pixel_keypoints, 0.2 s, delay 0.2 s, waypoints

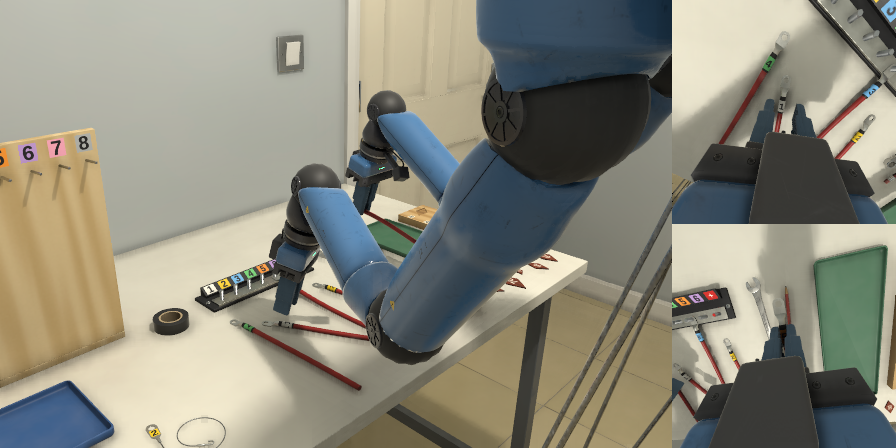R 54 -37 1312, -20 81 55, 72 -26 65, 9. L -87 135 1077, -25 87 44, 29 -36 89, 27. Camera 584, 0 -93 -38

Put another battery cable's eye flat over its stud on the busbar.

R537399499521474502527471497 L465553511454630508446646514
